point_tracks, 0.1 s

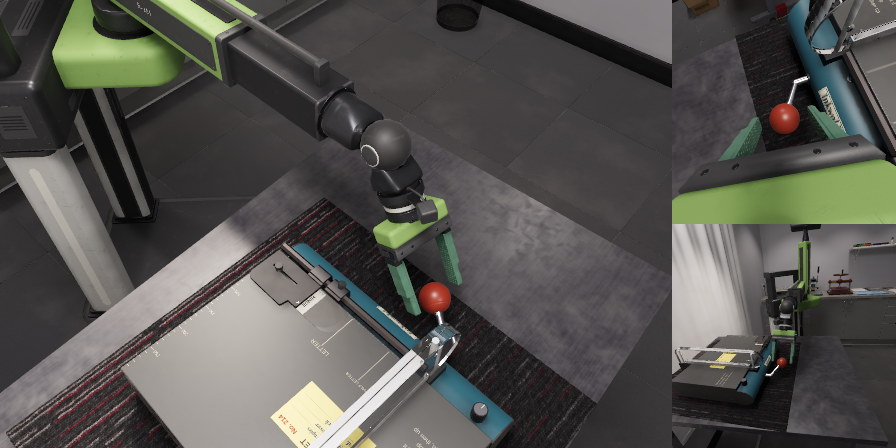R 155 107 980, 33 85 40, -79 48 -38, 80. Camera 909, -1 -63 -77
0: (411.5, 225.7, 0.931)
1: (454.8, 273.8, 0.999)
2: (409.2, 306.7, 0.961)

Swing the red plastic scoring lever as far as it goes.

0: (401.6, 208.8, 0.930)
1: (455.6, 260.3, 0.977)
2: (408.3, 293.9, 0.938)
